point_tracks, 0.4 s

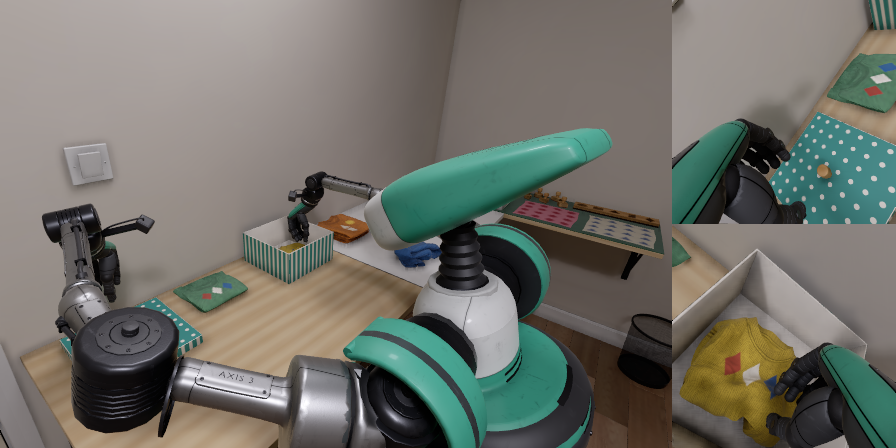R -120 49 1245, 15 96 25, -77 -4 63, 20, tips 15 29 125, 21 64 125, 4 64 125, -13 64 122, -28 67 109. L -470 134 751, -4 91 41, 45 38 -81, 46, tips 15 -16 124, 21 -78 125, 4 -78 125, -12 -78 122, -28 -80 109. Base. Camera 648, 5 -91 -41
0: (294.3, 203.7, 1.215)
1: (304.7, 237.4, 1.232)
2: (296.5, 236.7, 1.258)
3: (0.015, 0.029, 0.125)
4: (0.021, 0.064, 0.125)
5: (0.004, 0.064, 0.125)
6: (-0.013, 0.064, 0.122)
7: (-0.028, 0.067, 0.109)
10: (98.7, 235.2, 0.703)
11: (110.6, 295.1, 0.725)
12: (112.4, 278.4, 0.778)
13: (0.015, -0.016, 0.124)
14: (0.021, -0.078, 0.125)
15: (0.004, -0.078, 0.125)
16: (-0.012, -0.078, 0.122)
17: (-0.028, -0.080, 0.109)
base: (0.000, 0.000, 0.000)

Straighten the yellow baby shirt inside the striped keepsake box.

0: (294.3, 206.2, 1.218)
1: (304.7, 239.8, 1.235)
2: (296.6, 239.1, 1.260)
10: (98.7, 235.3, 0.703)
11: (110.6, 295.1, 0.725)
12: (112.4, 278.5, 0.778)
16: (-0.012, -0.077, 0.122)
